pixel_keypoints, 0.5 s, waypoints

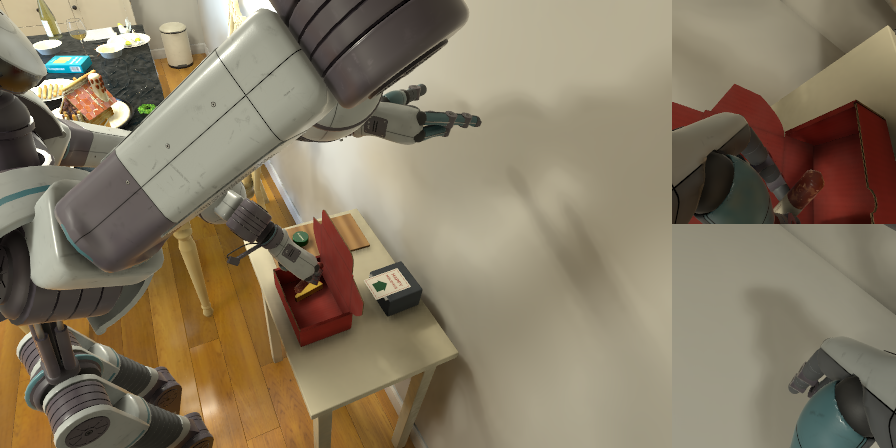R 198 -214 754, 85 -32 42, 53 59 -61, 83, tips 21 -14 152, 22 125 154, 8 55 93. L -76 143 1137, 19 40 90, -85 -39 35, 6, tips 22 -40 153, 24 -77 155, 9 -56 80. Camera 1015, 3 -73 -69

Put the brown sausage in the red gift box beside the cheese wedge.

R555345500589307498626341502t500500500i500504498m500500500 L461573502472590500476594502t501494498i501506498m500500499
